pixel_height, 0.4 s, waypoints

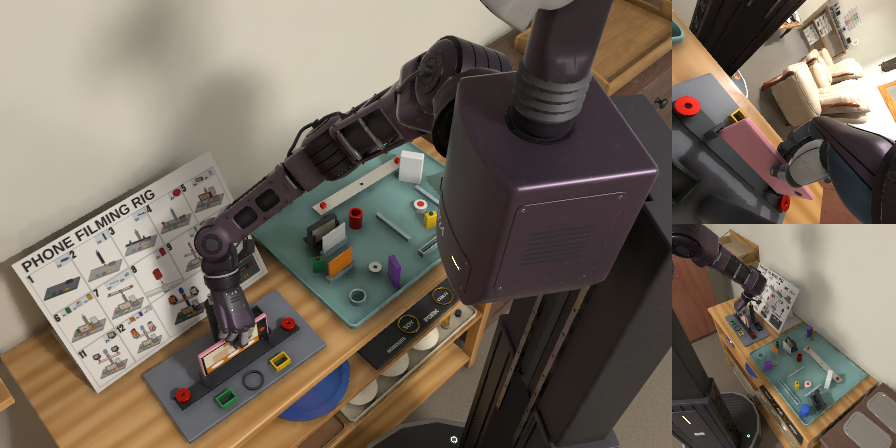R -198 1070 648, -29 95 -8, 61 11 -79, 4, tips 13 32 105, 19 48 105, 6 48 105, -8 36 47, -18 35 43. Base. Camera 1184, -1 76 65, 100 1 0

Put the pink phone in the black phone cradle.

R233337107500500499496t503518492i499489495m499493497r500499501l500500500 B500500500
